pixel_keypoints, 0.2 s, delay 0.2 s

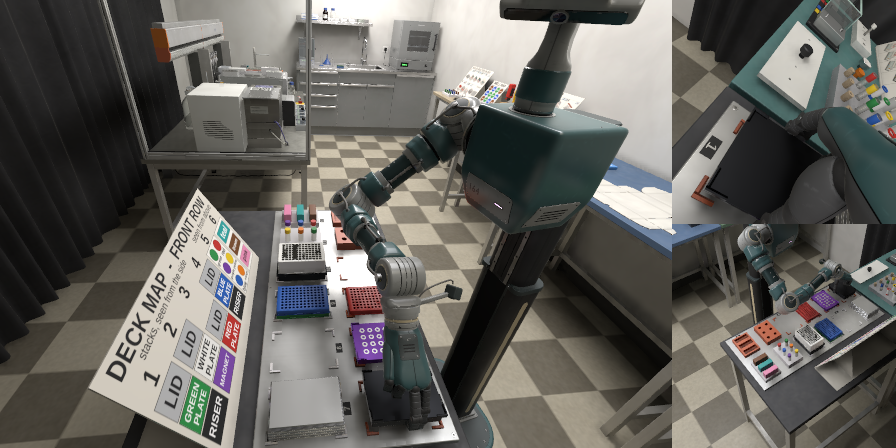R 130 313 586, -5 84 55, 11 55 -83, 87, tips 15 -5 125, 24 99 125, 7 96 125, -10 42 56, -22 42 51. Base. Camera 613, 5 -83 -55

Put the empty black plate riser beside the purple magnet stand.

R579695510561718498575792520t501535500i499481502m500485499r500500500l500500500 B500500500
